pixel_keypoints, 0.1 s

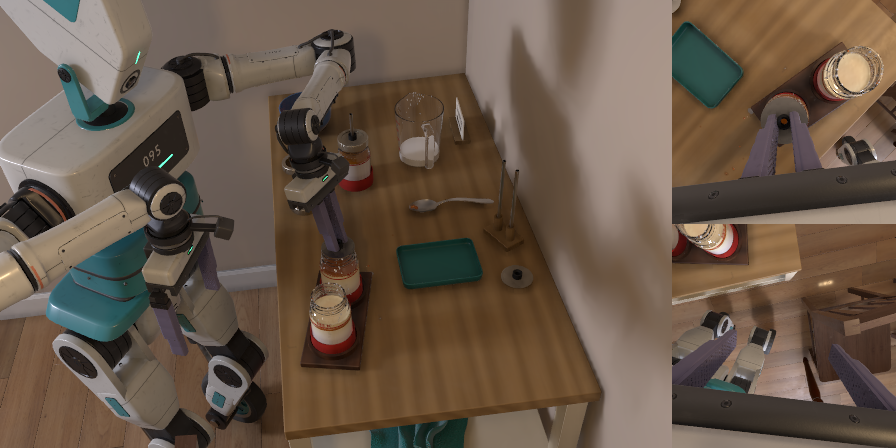R -227 147 1204, 8 73 67, -25 67 -70, 128. L 1 32 1451, 26 79 55, -57 59 -58, 18. Base. Camera 1163, -8 -73 -67

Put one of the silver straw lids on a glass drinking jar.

R344556500 L483451502497530505503521498 B500500500
